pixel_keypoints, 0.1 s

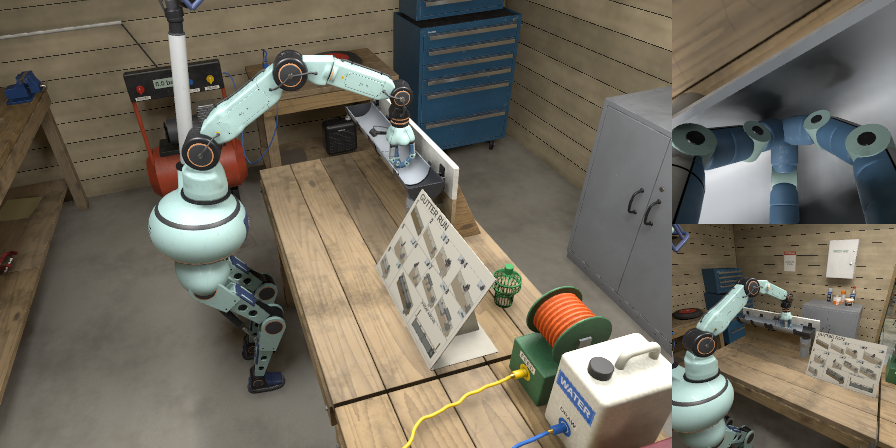R 218 -202 1737, 7 81 58, 70 -46 55, 0, tips 0 -7 142, 6 2 142, -5 3 142. Base. Camera 1068, -6 -81 -58

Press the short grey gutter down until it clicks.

R563368505560419503566412508t500521485i473485474m527484474
